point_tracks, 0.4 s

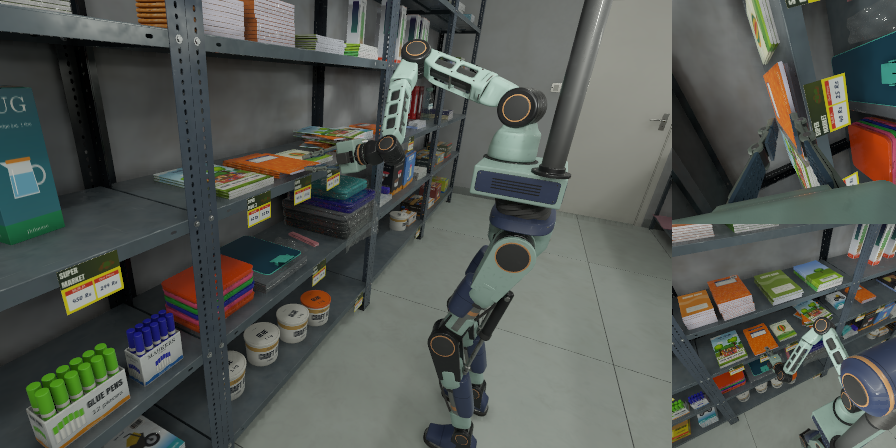R -83 -201 1201, -85 3 53, 18 95 24, 24. Base. Camera 1263, 5 -92 -38
0: (341.3, 156.4, 1.138)
1: (308.1, 154.4, 1.196)
2: (310.8, 167.8, 1.207)
base: (0.000, 0.000, 0.000)

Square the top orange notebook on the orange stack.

0: (329.7, 154.3, 1.159)
1: (297.7, 152.4, 1.216)
2: (300.4, 165.6, 1.227)
